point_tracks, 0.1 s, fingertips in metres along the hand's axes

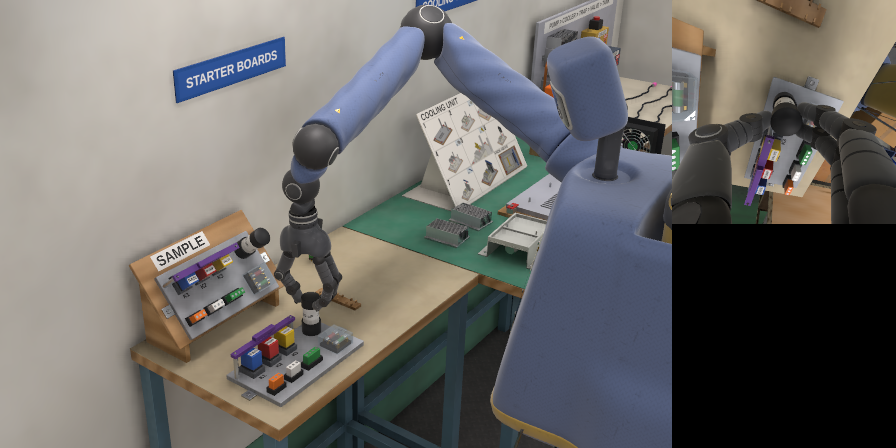R -58 158 1860, 5 90 44, 92 13 -38, 29, tips 0 -25 175, 15 26 177, -15 26 177. Camera 1069, -1 -89 -45
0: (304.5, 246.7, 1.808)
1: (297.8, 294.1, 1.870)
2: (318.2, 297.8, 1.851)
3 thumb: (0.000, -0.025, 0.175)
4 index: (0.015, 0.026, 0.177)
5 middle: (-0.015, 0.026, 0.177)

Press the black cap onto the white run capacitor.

0: (304.6, 249.4, 1.811)
1: (300.9, 297.2, 1.870)
2: (315.4, 299.9, 1.857)
3 thumb: (0.000, -0.018, 0.172)
4 index: (0.015, 0.019, 0.176)
5 middle: (-0.015, 0.019, 0.175)
